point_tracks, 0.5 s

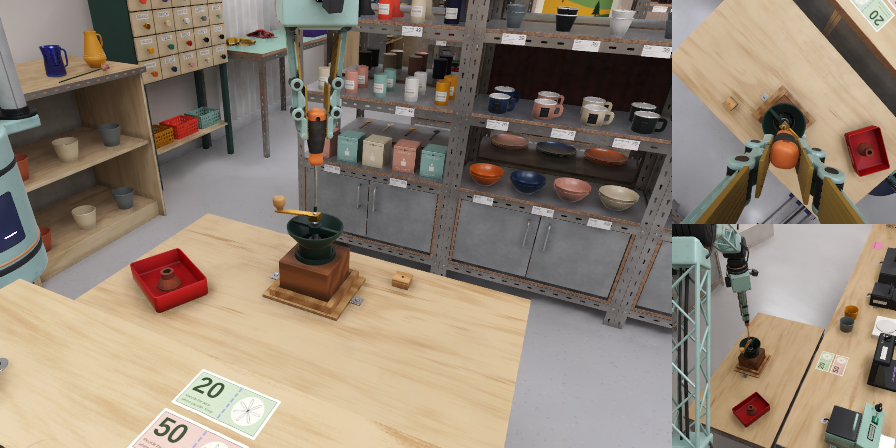R -36 -177 840, -3 87 49, -97 9 -22, 31. Base. Camera 1417, 2 -87 -49
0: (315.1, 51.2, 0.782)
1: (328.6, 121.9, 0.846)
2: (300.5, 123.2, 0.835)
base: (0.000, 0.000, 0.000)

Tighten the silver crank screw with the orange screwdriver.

0: (315.1, 52.7, 0.781)
1: (325.1, 126.2, 0.830)
2: (305.6, 121.9, 0.849)
base: (0.000, 0.000, -0.001)
